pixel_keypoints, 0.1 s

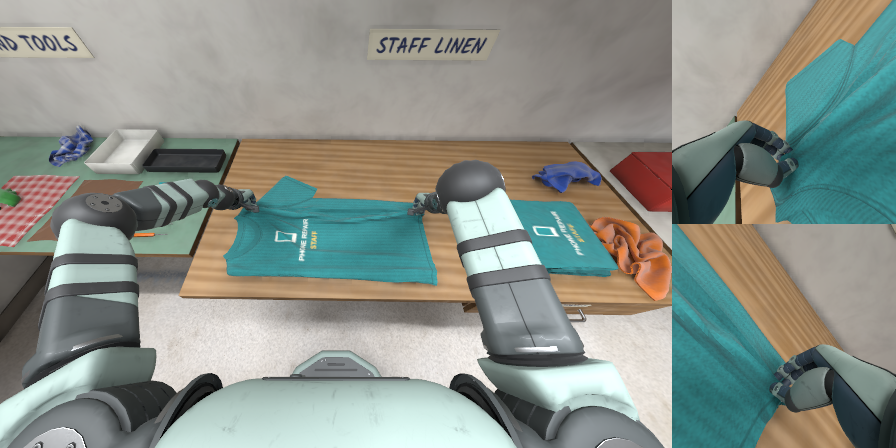R 291 -41 822, 0 57 82, 3 -82 57, 0, tips 14 37 102, 19 49 105, 3 49 105, -11 45 102. L -304 -54 830, 0 56 83, -2 83 -56, 1, tips 15 -37 102, 18 -51 105, 4 -50 105, -11 -46 102. Base. Head 0 55. Camera 1491, 0 -57 -82

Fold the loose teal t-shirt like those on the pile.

R593446464583488465581477473t502521489i498484493m500493497r500500500 L402441465413479473414475466t502479489i499517493m500507497r500500500 B500500500
